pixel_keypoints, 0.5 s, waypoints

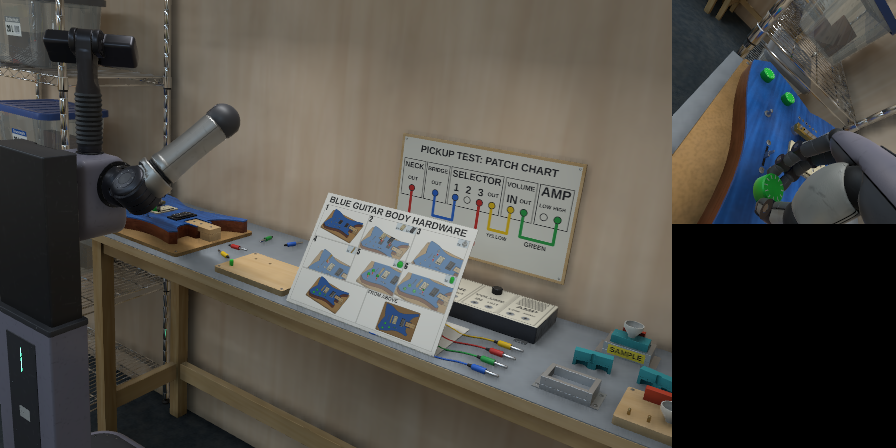R -561 -56 1973, -7 96 28, -56 -27 78, 16, tips 12 24 104, 20 54 105, 6 52 105, -8 36 47. Base. Camera 655, 8 -96 -28

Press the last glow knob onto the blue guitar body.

R296410533298466536296464530t502515495i498491497m500494497r500499500 B500500500
